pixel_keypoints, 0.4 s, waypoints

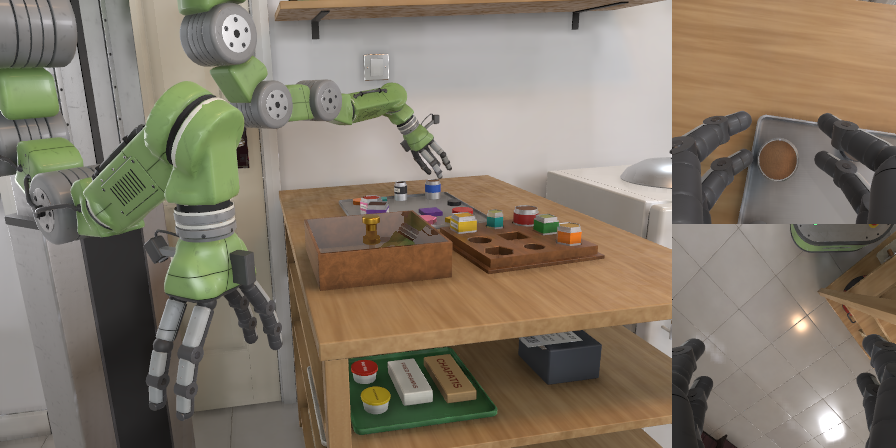R -124 153 583, 4 96 27, 49 -25 83, 126, tips 18 -74 147, 18 74 147, -18 74 147, -18 -74 147. L 302 -165 1593, 59 72 36, 27 24 -93, 54, tips 18 35 147, 18 -35 147, -18 -35 147, -18 36 147. Base. Camera 1226, -4 -96 -27

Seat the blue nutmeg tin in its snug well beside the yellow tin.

R374554499 L578387509604436512594430506t500499500i500500500m500500500r500500500 B500500500
